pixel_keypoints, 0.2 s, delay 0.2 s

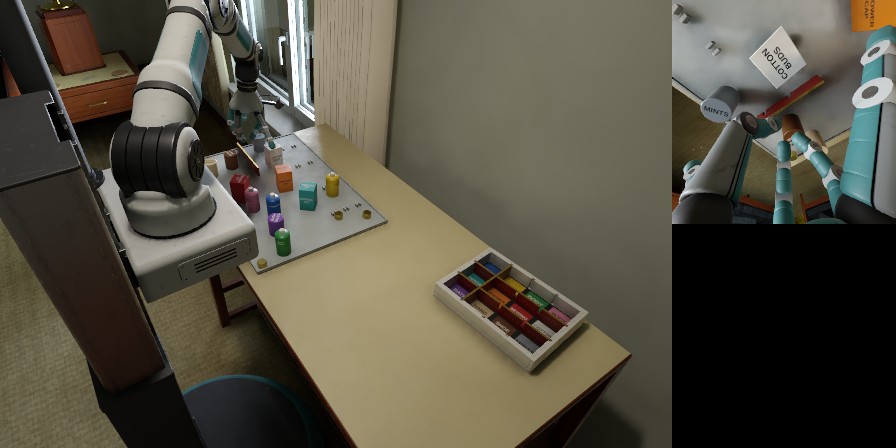R -279 -274 1402, -13 81 57, -85 21 -49, 20, tips 0 -18 147, 112 -37 129, 11 15 147, -11 14 147, -111 -36 131. Base. Camera 799, 0 -77 -64

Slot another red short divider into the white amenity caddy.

R411318509417372511402374508t500500500i500500500m500500500r500501500l497499497 B500500500
